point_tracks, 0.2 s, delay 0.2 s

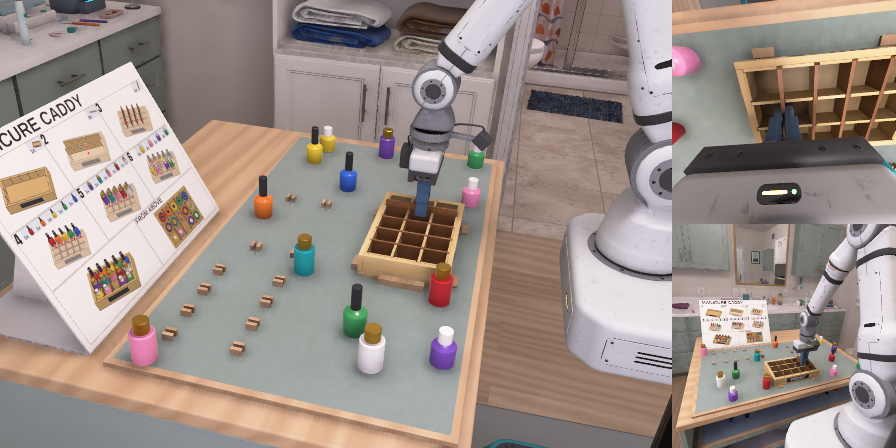R 150 -28 1163, -4 87 50, -26 47 -84, 3. Base. Camera 601, 4 -87 -50
0: (428.3, 143.8, 1.103)
1: (421.6, 204.1, 1.173)
2: (419.6, 210.0, 1.153)
base: (0.000, 0.000, 0.000)

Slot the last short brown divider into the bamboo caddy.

0: (427.4, 149.4, 1.109)
1: (420.7, 209.5, 1.177)
2: (418.9, 214.7, 1.160)
